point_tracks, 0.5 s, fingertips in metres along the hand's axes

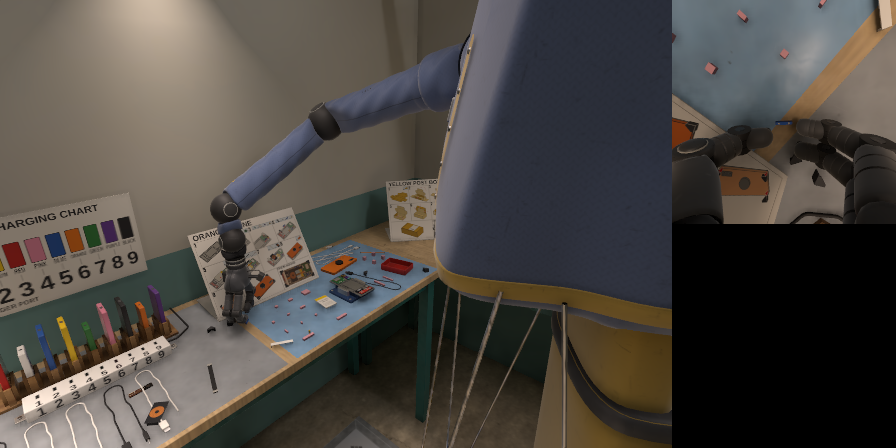R -297 295 1165, 5 94 33, -19 33 -93, 25, tips 0 -25 159, 15 23 160, -15 23 160. Base. Camera 676, -5 -94 -33
0: (237.9, 281.2, 1.126)
1: (246.0, 310.5, 1.186)
2: (240.0, 318.4, 1.144)
3 thumb: (0.000, -0.025, 0.159)
4 index: (0.015, 0.023, 0.160)
5 middle: (-0.015, 0.023, 0.160)
base: (0.000, 0.000, 0.000)

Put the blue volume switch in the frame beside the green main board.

0: (238.3, 282.8, 1.129)
1: (246.3, 311.9, 1.189)
2: (240.3, 319.9, 1.146)
4 index: (0.015, 0.023, 0.161)
